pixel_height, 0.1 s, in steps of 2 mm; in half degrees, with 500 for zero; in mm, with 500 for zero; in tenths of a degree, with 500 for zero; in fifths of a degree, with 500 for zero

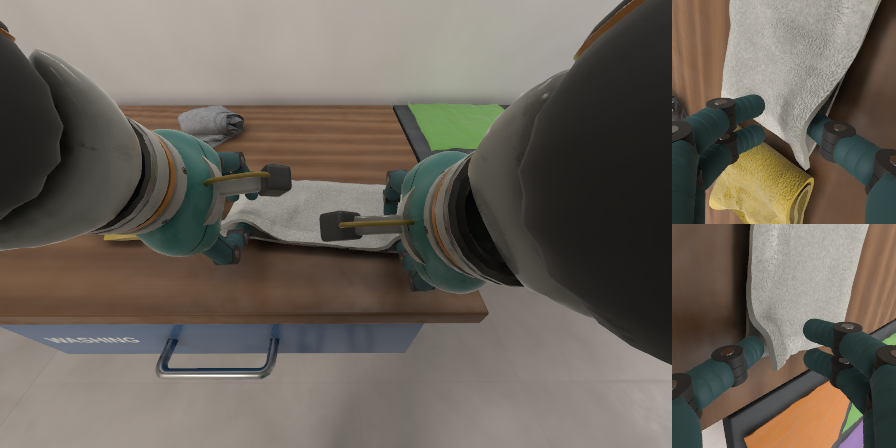R 76 192 185, 2 75 67, -10 -66 74, 27, tips 0 -23 145, 12 22 147, -12 21 147. L -114 190 213, 0 74 67, 7 67 -74, 27, tips 0 22 145, 12 -21 146, -12 -21 146. Base. Head 0 45. Camera 1034, 0 71 71, 100 0 0

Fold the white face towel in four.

R404230421498499500499t500500500i500500500m500500500 L238212422498500500499t500500500i500500500m500500500 B500500500
